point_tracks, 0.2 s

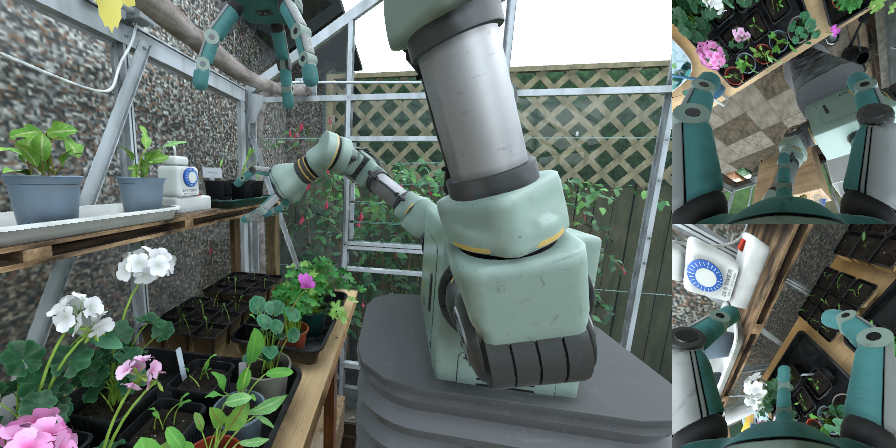R -203 -46 747, -83 47 30, 49 87 -1, 99, tips 0 -62 147, 47 27 147, -49 28 147. L -92 -185 413, -2 99 17, 19 -16 97, 142, tips 0 82 147, 71 -41 147, -71 -41 147. Camera 1315, 2 -99 -16
0: (290.2, 179.0, 0.711)
1: (239.3, 182.7, 0.748)
2: (263.2, 225.7, 0.747)
3: (0.000, -0.062, 0.147)
4: (0.047, 0.027, 0.147)
5: (-0.049, 0.028, 0.147)
10: (264.6, -14.3, 0.393)
11: (287.0, 99.1, 0.492)
12: (235.9, 65.0, 0.335)
13: (0.000, 0.082, 0.147)
14: (0.071, -0.041, 0.147)
15: (-0.071, -0.041, 0.147)

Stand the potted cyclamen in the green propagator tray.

0: (300.1, 191.3, 0.666)
1: (250.1, 201.5, 0.711)
2: (272.7, 238.6, 0.705)
3: (0.000, -0.053, 0.147)
4: (0.037, 0.021, 0.147)
5: (-0.039, 0.023, 0.147)
10: (229.2, -39.7, 0.340)
11: (261.9, 93.5, 0.438)
12: (187.0, 48.7, 0.281)
